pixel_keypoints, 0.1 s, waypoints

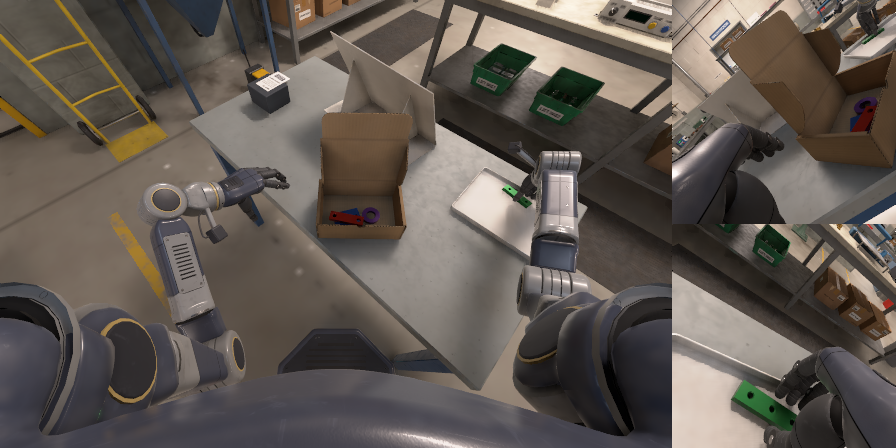R 573 -92 771, 0 50 87, 82 -49 28, 30, tips 15 24 124, 21 69 125, 4 70 125, -13 69 122, -28 72 109. L -169 -59 633, 27 23 93, -67 74 1, 96, tips 15 12 123, 21 -104 125, 4 -106 125, -12 -106 121, -28 -105 102. Base. Head 0 60. Camera 1454, 0 -49 -87

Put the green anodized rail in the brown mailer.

R710417510677461511685452507t500500500i501500500m500500500l500500500 L403436500418489499448438500t500500500i500498499m500500500r500500500l500500500 B500500500 E499500
